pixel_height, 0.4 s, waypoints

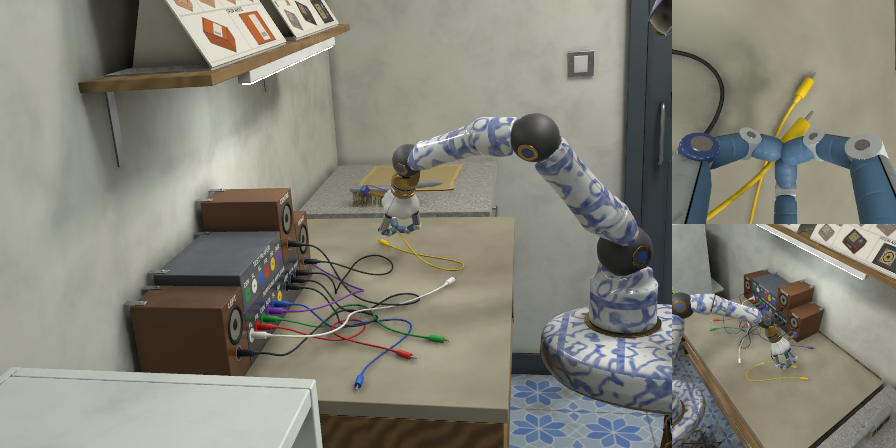R 98 623 1866, -13 84 53, 75 -27 60, 1, tips 0 -9 133, 6 3 130, -7 6 133. Base. Camera 687, -3 30 95, 100 8 0

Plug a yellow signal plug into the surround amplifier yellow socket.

R377239091502468504499t500509493i492496494m512491489 B500500500
